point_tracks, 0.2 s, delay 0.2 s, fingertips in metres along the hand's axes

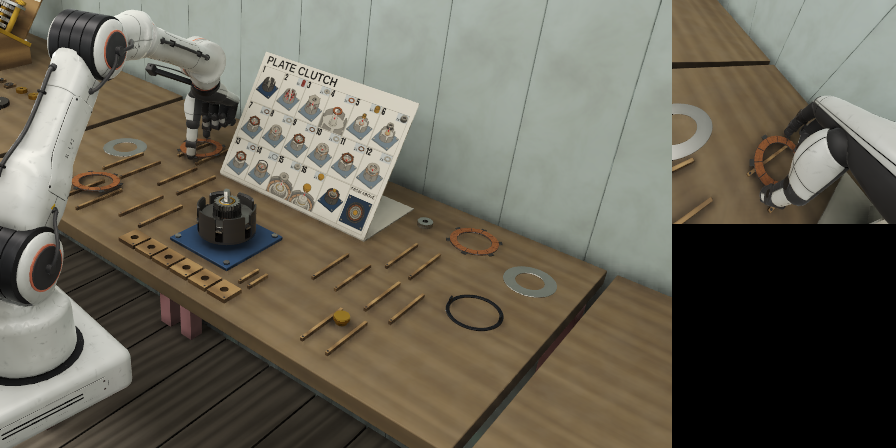R -336 -206 1808, -19 84 51, 14 -49 86, 70, tips 22 4 177, 21 129 178, 9 62 105, -14 57 94, -31 56 85. Base. Camera 802, 7 -86 -51
0: (203.3, 94.3, 1.746)
1: (192.9, 146.9, 1.770)
2: (204.0, 132.3, 1.847)
3 thumb: (0.022, 0.004, 0.177)
4 index: (0.021, 0.129, 0.178)
5 middle: (0.009, 0.062, 0.105)
6 ring: (-0.014, 0.057, 0.094)
7 little: (-0.031, 0.056, 0.085)
base: (0.000, 0.000, 0.000)

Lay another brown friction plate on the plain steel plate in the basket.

0: (202.8, 95.0, 1.747)
1: (193.4, 146.9, 1.774)
2: (203.5, 133.4, 1.844)
3 thumb: (0.022, 0.012, 0.177)
4 index: (0.021, 0.122, 0.178)
5 middle: (0.009, 0.062, 0.106)
7 little: (-0.030, 0.056, 0.085)
